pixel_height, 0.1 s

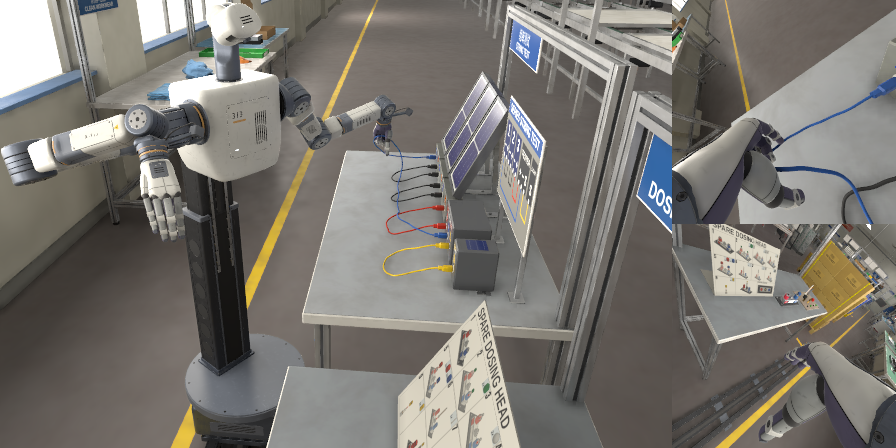R -351 538 1066, 0 100 0, 40 0 -92, 96, tips 15 -12 123, 21 106 124, 4 106 125, -13 107 122, -28 104 102. L 218 783 2232, 3 98 -21, -2 -21 -98, 51, tips 15 -2 124, 15 -91 125, 6 -43 74, -10 -40 66, -21 -38 60. Base. Camera 863, 0 45 89, 100 0 0

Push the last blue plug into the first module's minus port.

R173222325 L386150080500500500501t500500500i500500500l499499499 B500500500
